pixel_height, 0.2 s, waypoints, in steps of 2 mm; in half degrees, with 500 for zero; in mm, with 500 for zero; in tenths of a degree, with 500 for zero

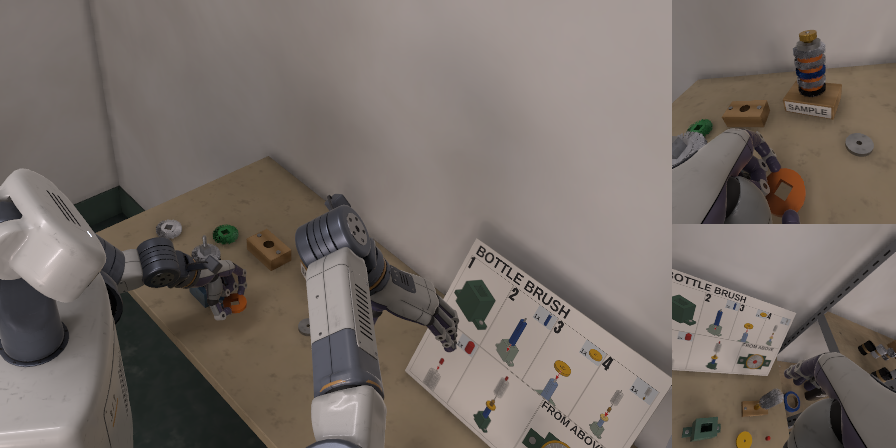R 119 902 821, 0 100 0, 99 0 12, 96, tips 15 -12 123, 21 106 124, 4 106 125, -13 107 122, -28 104 102. L -160 1260 1214, 39 91 -16, -38 0 -92, 26, tips 16 -18 107, 16 -74 108, 6 -44 66, -9 -40 59, -21 -40 54. Base. Camera 2116, 2 65 76, 100 -3 0

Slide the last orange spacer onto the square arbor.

R402333607 L235289450500519500485t500494498i501507498m500500497r499499498l500500499 B500500500
